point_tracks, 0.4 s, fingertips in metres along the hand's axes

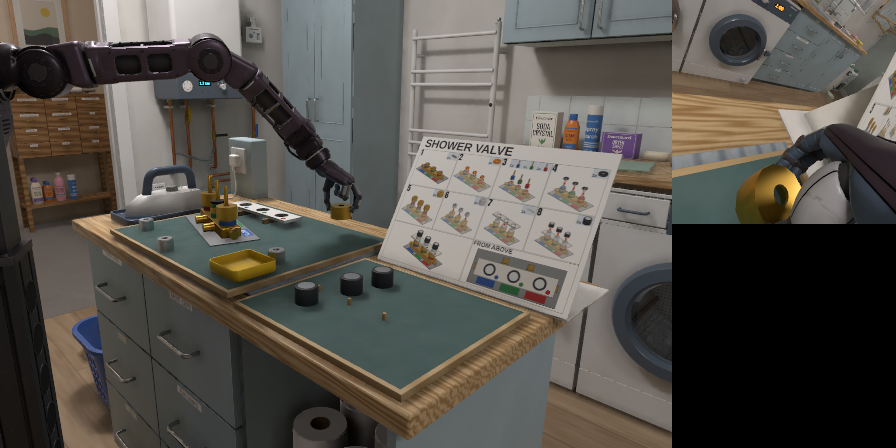R 12 -42 1231, 0 96 27, 99 5 -15, 45, tips 12 11 105, 20 69 105, 5 68 106, -9 35 47, -18 35 43. Base. Camera 372, 0 -96 -27
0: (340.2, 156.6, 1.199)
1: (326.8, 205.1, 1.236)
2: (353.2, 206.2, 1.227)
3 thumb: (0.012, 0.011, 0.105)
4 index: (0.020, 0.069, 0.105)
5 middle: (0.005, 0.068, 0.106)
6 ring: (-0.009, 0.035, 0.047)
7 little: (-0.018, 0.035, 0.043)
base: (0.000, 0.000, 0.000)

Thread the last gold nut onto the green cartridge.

0: (300.7, 138.0, 1.205)
1: (291.4, 187.1, 1.241)
2: (311.6, 187.6, 1.236)
3 thumb: (0.013, 0.030, 0.102)
4 index: (0.019, 0.060, 0.104)
5 middle: (0.005, 0.057, 0.103)
